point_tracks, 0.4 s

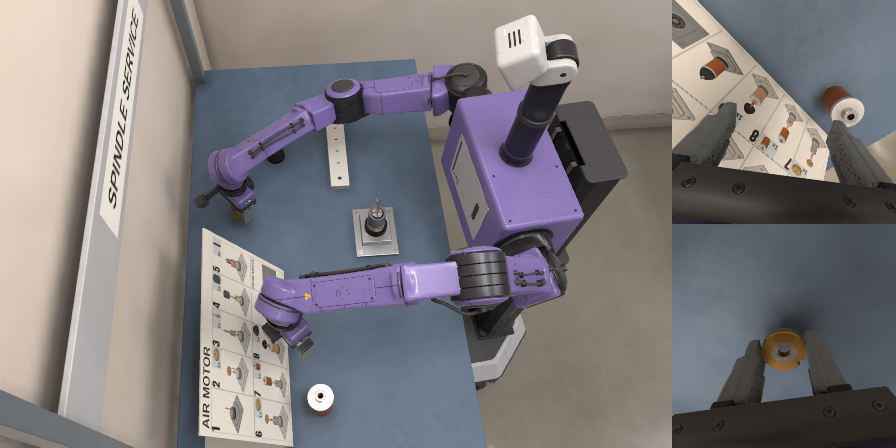R -246 -32 1503, -1 47 88, -70 -63 33, 43. L -96 229 1193, 0 47 88, 67 66 -35, 94. Base. Camera 1354, 0 -47 -88
0: (233.3, 185.9, 1.397)
1: (247.8, 218.1, 1.492)
2: (232.2, 203.0, 1.513)
10: (283.8, 315.2, 1.087)
11: (306.2, 355.0, 1.173)
12: (270.9, 314.7, 1.213)
base: (0.000, 0.000, 0.000)

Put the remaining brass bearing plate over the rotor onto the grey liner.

0: (232.0, 181.6, 1.380)
1: (245.5, 213.2, 1.477)
2: (232.2, 200.3, 1.494)
10: (283.9, 315.2, 1.087)
11: (306.3, 355.0, 1.173)
12: (270.9, 314.7, 1.213)
